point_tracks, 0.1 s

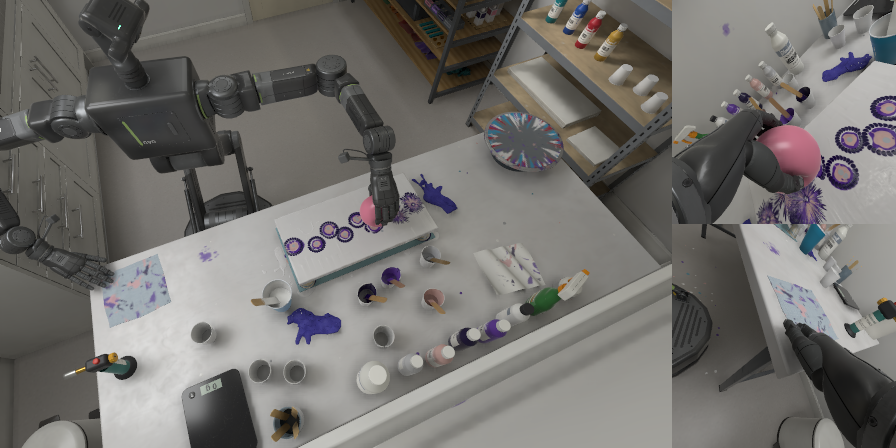R -851 162 1169, 3 49 87, 94 28 -19, 29, tips 56 104 74, 26 143 97, 4 154 102, -17 145 98, -40 123 85. L 123 -43 1035, 0 47 88, -20 -87 46, 73, tips 16 -1 124, 21 -88 126, 4 -90 125, -12 -86 122, -28 -85 109. Base. Camera 1097, 0 -46 -89
0: (65.3, 255.5, 1.065)
1: (84.7, 267.3, 1.174)
2: (96.0, 271.7, 1.165)
3: (0.056, 0.104, 0.074)
4: (0.026, 0.143, 0.097)
5: (0.004, 0.154, 0.102)
6: (-0.017, 0.145, 0.098)
7: (-0.040, 0.123, 0.085)
10: (379.5, 187.0, 0.929)
11: (371.2, 196.5, 1.056)
12: (378.9, 221.9, 1.014)
13: (0.016, -0.001, 0.124)
14: (0.021, -0.088, 0.126)
15: (0.004, -0.090, 0.125)
16: (-0.012, -0.086, 0.122)
17: (-0.028, -0.085, 0.109)
base: (0.000, 0.000, 0.000)

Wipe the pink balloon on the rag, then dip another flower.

0: (66.7, 255.7, 1.069)
1: (86.7, 267.3, 1.177)
2: (94.9, 270.5, 1.172)
5: (0.006, 0.143, 0.113)
10: (378.9, 189.3, 0.939)
11: (371.4, 200.3, 1.063)
12: (377.7, 221.6, 1.028)
13: (0.016, -0.007, 0.125)
14: (0.021, -0.085, 0.126)
15: (0.004, -0.088, 0.125)
16: (-0.013, -0.084, 0.122)
